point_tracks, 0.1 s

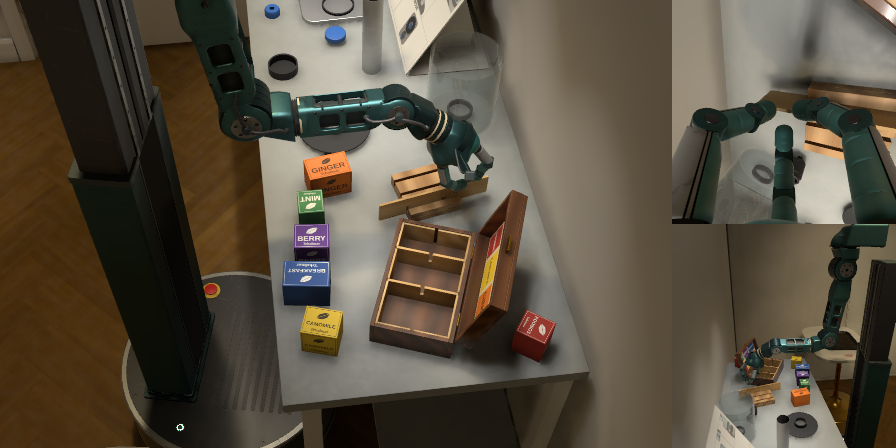R 253 -95 1775, 36 48 80, -91 1 41, 18, tips 0 -17 152, 15 9 152, -15 9 153. Base. Camera 2253, -1 -61 -79
0: (450.2, 139.1, 1.679)
1: (476.2, 173.3, 1.767)
2: (456.8, 173.9, 1.783)
3: (0.000, -0.017, 0.152)
4: (0.015, 0.009, 0.152)
5: (-0.015, 0.009, 0.153)
base: (0.000, 0.000, 0.000)

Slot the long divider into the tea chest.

0: (452.5, 137.0, 1.688)
1: (476.7, 171.3, 1.778)
2: (457.3, 172.0, 1.792)
5: (-0.015, 0.008, 0.152)
base: (0.000, 0.000, 0.001)
